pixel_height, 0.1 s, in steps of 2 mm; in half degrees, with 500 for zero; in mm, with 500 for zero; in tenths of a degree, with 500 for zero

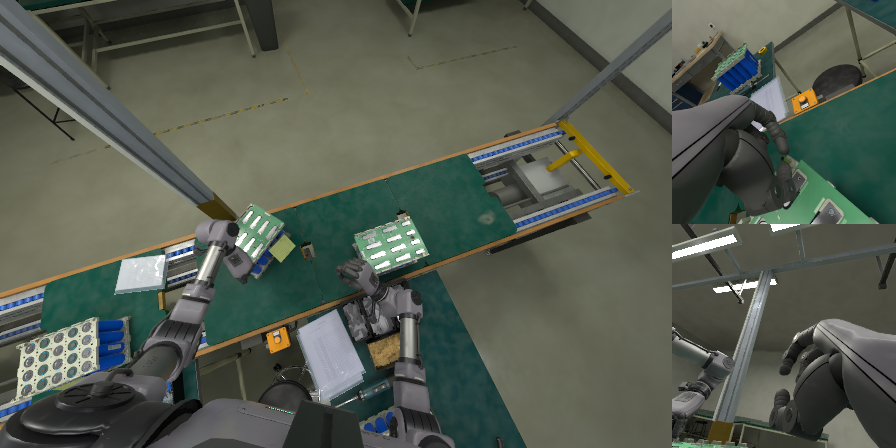R 1 722 122, -90 24 37, -8 -92 39, 7, tips 16 31 108, 22 62 109, 5 43 74, -11 40 66, -27 38 59. L -349 870 140, 0 100 0, -56 0 83, 2, tips 15 -34 108, 22 -58 109, 5 -44 63, -12 -43 57, -28 -40 52. Base. Camera 1829, 0 93 36, 100 0 0

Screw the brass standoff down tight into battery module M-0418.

R335269553500500500501t500501501i500500499m500500499r500500500l500500500 L244271479500490500499t500500500i500499500m500500506r500501505l500501505 B500500500
